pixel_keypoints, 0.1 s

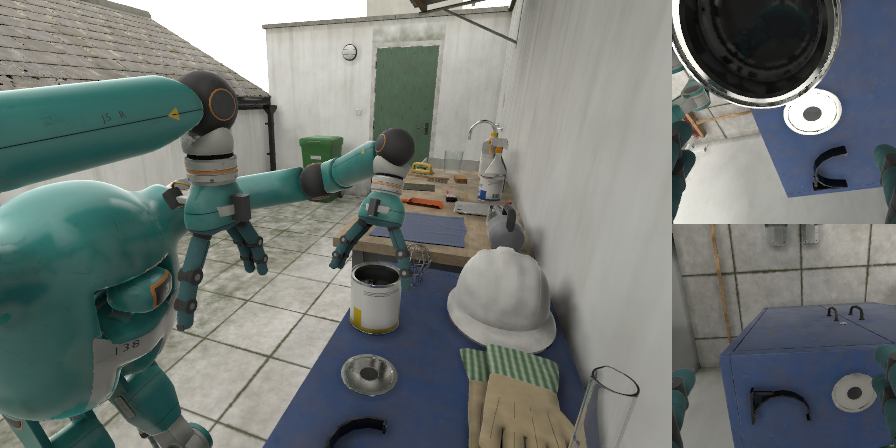R -150 85 475, -1 94 33, 36 -31 88, 126, tips 0 -75 146, 12 74 147, -12 74 147. L 63 88 658, -20 98 3, 81 18 -56, 126, tips 0 75 145, 12 -74 147, -12 -74 147. Camera 457, 1 -94 -33

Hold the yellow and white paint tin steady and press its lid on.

R380464500350635501419558500 L546480436571597459499560450
